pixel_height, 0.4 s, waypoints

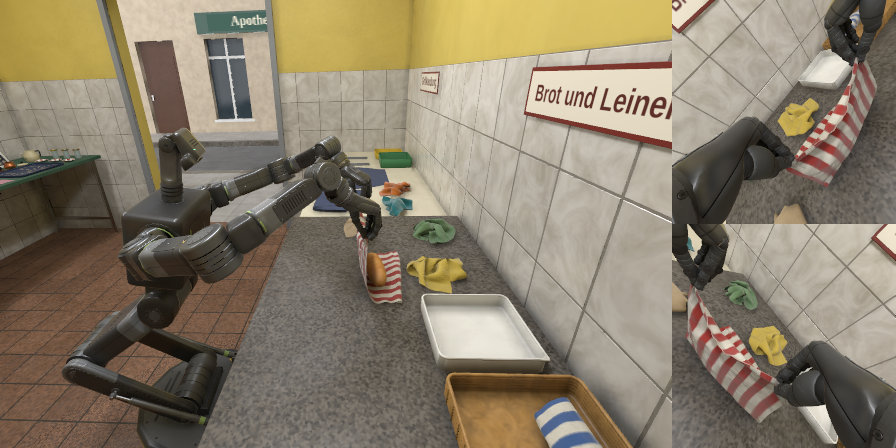R 73 404 831, 11 99 4, 93 -12 35, 0, tips 16 41 125, 21 51 126, 7 50 127, -12 47 121, -27 49 109. L 73 405 1063, 11 99 -5, -89 12 45, 0, tips 14 -46 124, 21 -50 126, 4 -47 126, -12 -47 122, -27 -49 109. Base. Camera 604, -1 41 91, 100 3 0

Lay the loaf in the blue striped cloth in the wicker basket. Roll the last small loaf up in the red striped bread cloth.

R380233195502508492501t504537480i497480490m498487493r500501500l500501500 L371204195497492493501t506466482i497522489m501511494r500500500 B500500500
